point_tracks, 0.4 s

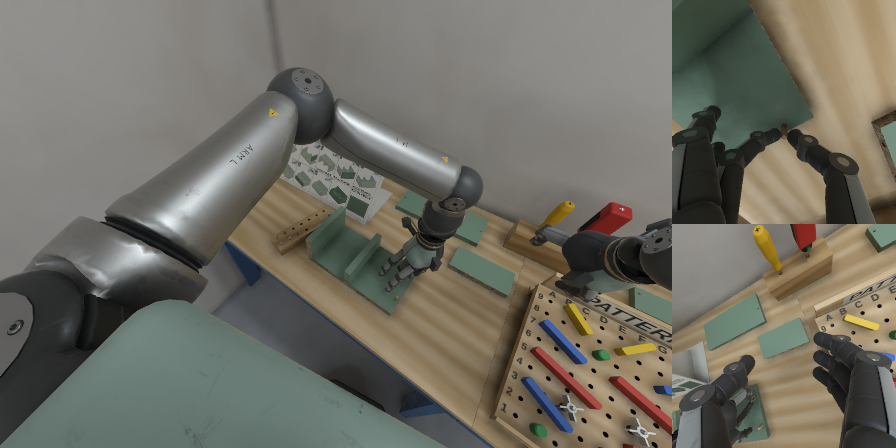R 418 67 468, 24 13 96, 57 78 -25, 67, tips 0 -43 144, 23 42 146, 0 42 147, -23 41 146. L 205 130 658, -1 64 77, 96 -20 18, 6, tips 0 13 144, 23 -77 145, 0 -11 147, -23 -78 145. Base. Camera 638, 0 -64 -77
0: (607.0, 258.7, 0.352)
1: (537.4, 240.1, 0.479)
2: (574.1, 277.7, 0.456)
3: (0.000, -0.043, 0.144)
4: (0.023, 0.042, 0.146)
5: (0.000, 0.042, 0.147)
6: (-0.023, 0.041, 0.146)
10: (424.7, 246.2, 0.565)
11: (416.1, 270.5, 0.660)
12: (407.2, 272.8, 0.655)
13: (0.000, 0.013, 0.144)
14: (0.023, -0.077, 0.145)
15: (0.000, -0.011, 0.147)
16: (-0.023, -0.078, 0.145)
base: (0.000, 0.000, 0.000)

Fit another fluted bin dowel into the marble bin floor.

0: (607.0, 258.8, 0.352)
1: (537.4, 240.0, 0.479)
2: (574.4, 278.0, 0.456)
10: (422.7, 243.1, 0.552)
11: (416.0, 268.0, 0.647)
12: (403.9, 271.2, 0.641)
13: (0.000, 0.017, 0.144)
14: (0.023, -0.087, 0.140)
15: (0.000, -0.016, 0.147)
16: (-0.023, -0.088, 0.140)
